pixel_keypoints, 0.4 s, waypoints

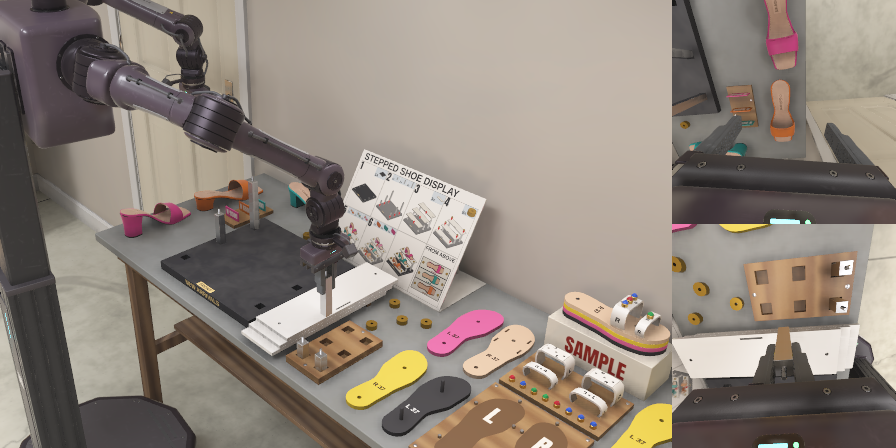R -23 140 1763, 0 84 54, -73 37 -57, 19. L -410 -292 2294, 0 88 48, -56 -40 73, 110. Base. Camera 1106, 1 -88 -48

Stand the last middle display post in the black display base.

R461486563465539564459545571 L358293500 B500500500
